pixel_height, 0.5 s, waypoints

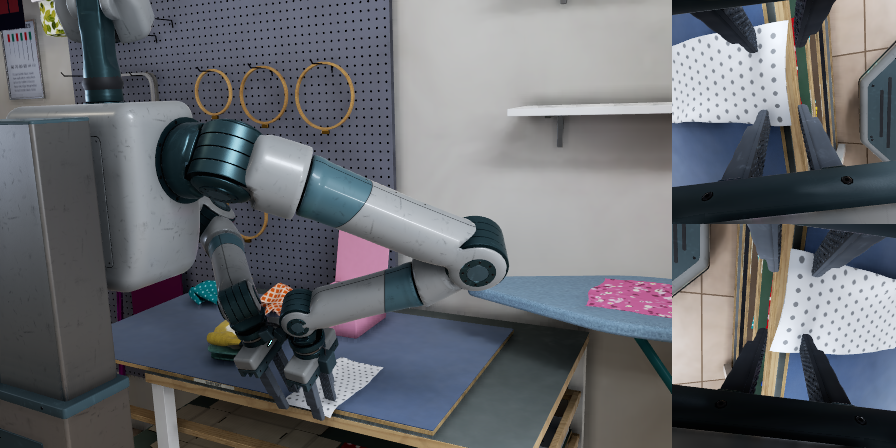R -51 630 1264, 12 91 40, 47 -41 78, 41. L -130 629 1311, 29 91 30, -44 40 -80, 36. Base. Camera 657, -1 20 98, 100 4 0

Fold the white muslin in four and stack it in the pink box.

R323406020 L288398018500500500500 B500500500
